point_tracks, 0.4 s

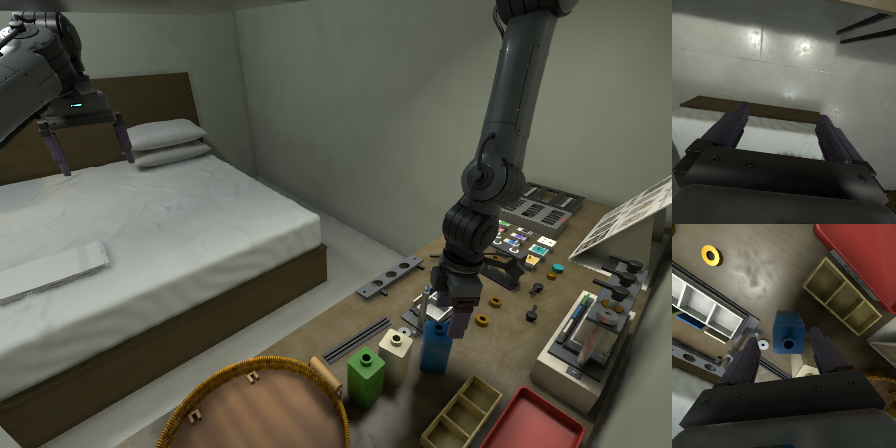R 225 183 635, 2 86 51, -1 51 -86, 70. L -459 -120 619, 1 86 51, -77 33 -54, 94. Base. Camera 1423, -1 -86 -51
0: (459.4, 267.4, 0.574)
1: (442.2, 298.9, 0.674)
2: (455.4, 333.5, 0.596)
10: (70.9, 94.8, 0.558)
11: (61.2, 167.8, 0.588)
12: (130.6, 154.5, 0.650)
base: (0.000, 0.000, 0.000)

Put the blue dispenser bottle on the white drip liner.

0: (452.7, 273.4, 0.568)
1: (440.1, 304.7, 0.667)
2: (443.6, 339.5, 0.591)
10: (70.9, 94.7, 0.558)
11: (61.2, 167.8, 0.588)
12: (130.6, 154.5, 0.650)
